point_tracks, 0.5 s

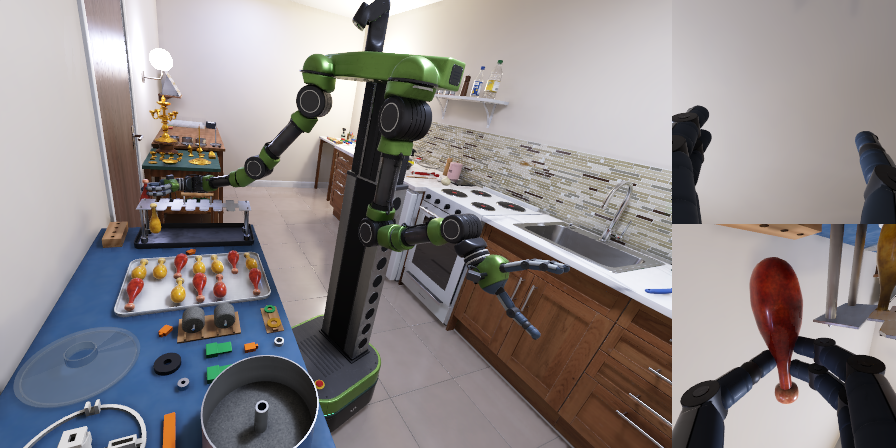R -800 -144 1279, -34 29 -89, 92 29 -26, 10, tips 0 -15 144, 12 15 146, -12 10 145. L 413 152 598, 48 34 -81, -11 94 32, 126, tips 0 75 145, 12 -74 147, -12 -74 147. Base. Camera 652, 15 -91 -39
0: (169.7, 184.0, 1.387)
1: (143.5, 188.0, 1.283)
2: (148.9, 189.8, 1.276)
3: (0.000, -0.015, 0.144)
4: (0.012, 0.015, 0.146)
5: (-0.012, 0.010, 0.145)
10: (489.1, 271.6, 0.696)
11: (531.5, 330.3, 0.622)
12: (556.1, 267.0, 0.575)
13: (0.000, 0.075, 0.145)
14: (0.012, -0.074, 0.147)
15: (-0.012, -0.074, 0.147)
base: (0.000, 0.000, 0.000)

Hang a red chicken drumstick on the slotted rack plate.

0: (177.8, 192.7, 1.398)
1: (157.2, 199.6, 1.289)
2: (161.5, 200.5, 1.287)
3: (0.000, 0.005, 0.136)
4: (0.012, -0.004, 0.138)
5: (-0.012, -0.005, 0.138)
10: (489.1, 271.6, 0.696)
11: (531.5, 330.2, 0.622)
12: (556.1, 266.9, 0.575)
base: (0.000, 0.000, -0.001)
